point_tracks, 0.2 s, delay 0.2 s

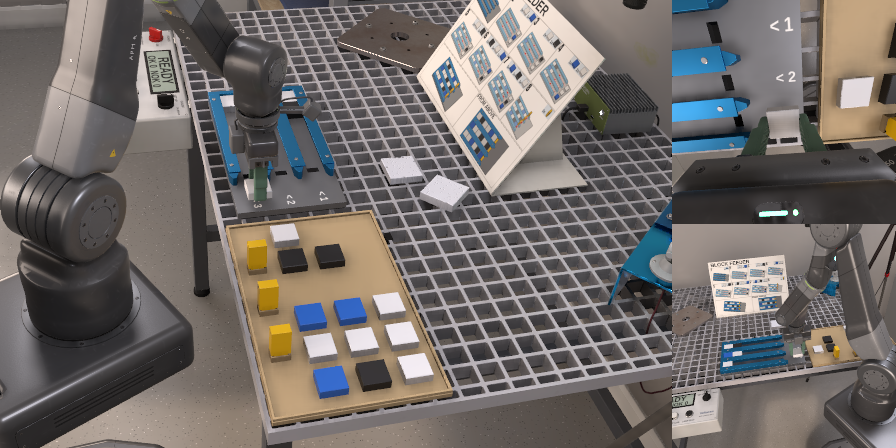R -131 -65 1430, -6 78 63, 24 62 -74, 39. Camera 1771, 6 -77 -63
0: (256.8, 123.2, 1.354)
1: (253.7, 173.9, 1.451)
2: (259.8, 194.5, 1.408)

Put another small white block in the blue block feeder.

0: (252.5, 118.6, 1.375)
1: (250.0, 170.1, 1.470)
2: (254.9, 187.1, 1.433)
